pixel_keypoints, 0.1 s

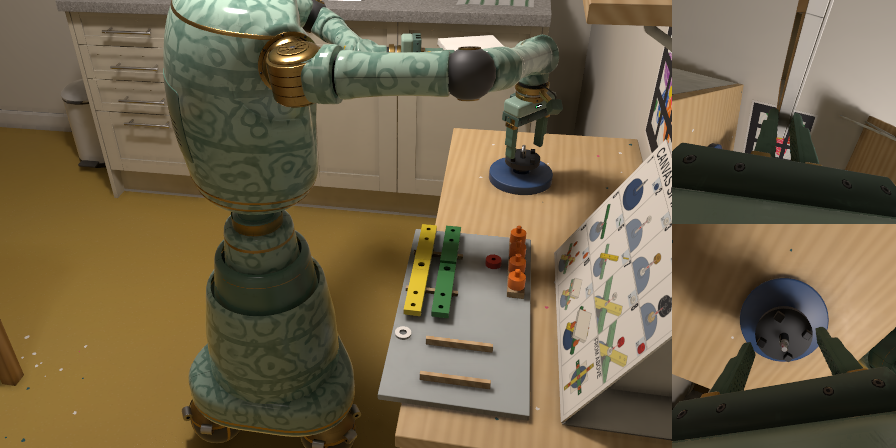R 417 -172 1580, 4 82 57, -83 35 -43, 76. L 282 -411 1774, 100 1 -4, -2 -83 -56, 15. Base. Camera 870, -5 -82 -57

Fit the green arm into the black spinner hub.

R687302474692372470671384481 L564252500612244501611260498 B500500500
